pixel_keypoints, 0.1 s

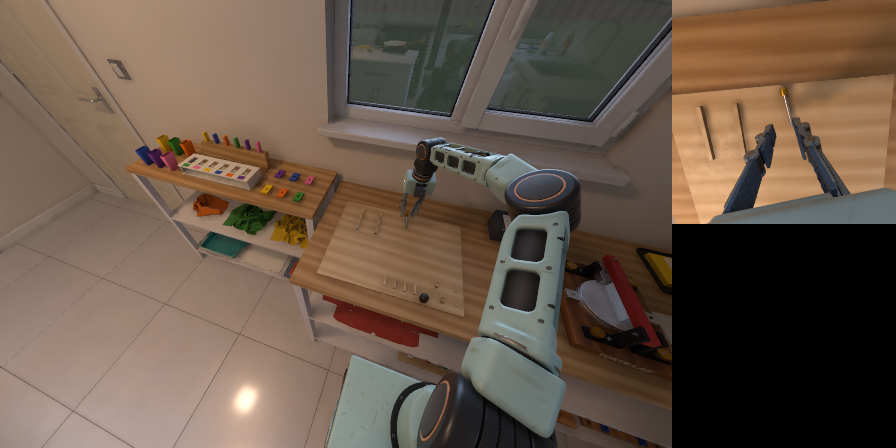R 287 -49 892, 0 61 79, 99 11 -9, 32. Base. Camera 729, 0 -66 -75

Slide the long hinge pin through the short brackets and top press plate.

R580441541565472537578474537
